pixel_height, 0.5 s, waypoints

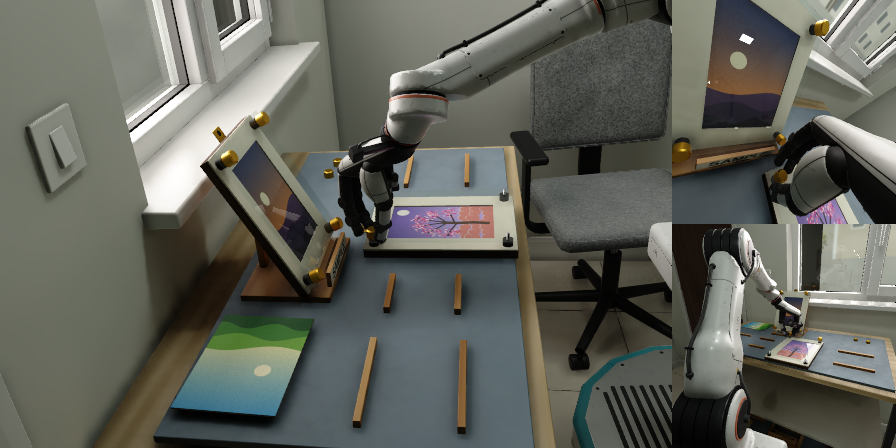R 5 564 1045, 3 100 -1, -56 3 83, 26, tips 22 43 177, 34 91 179, 9 89 178, -14 57 93, -31 56 84. Base. Camera 632, -5 47 88, 99 10 0

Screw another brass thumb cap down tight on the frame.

R370227069499418501499t500500500i500500499m501501501r500500500l500500500 B500500500
